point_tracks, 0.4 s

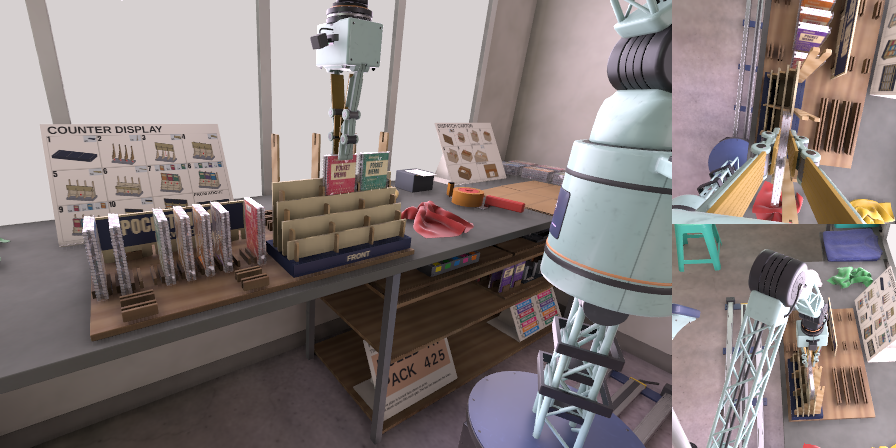R 14 -166 765, -5 93 35, -54 -32 78, 15. Base. Camera 354, 4 -94 -34
0: (344.5, 88.8, 0.723)
1: (345.8, 148.5, 0.752)
2: (336.9, 146.1, 0.779)
base: (0.000, 0.000, 0.000)

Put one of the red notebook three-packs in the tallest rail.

0: (344.6, 89.3, 0.723)
1: (347.7, 149.6, 0.746)
2: (335.1, 146.0, 0.785)
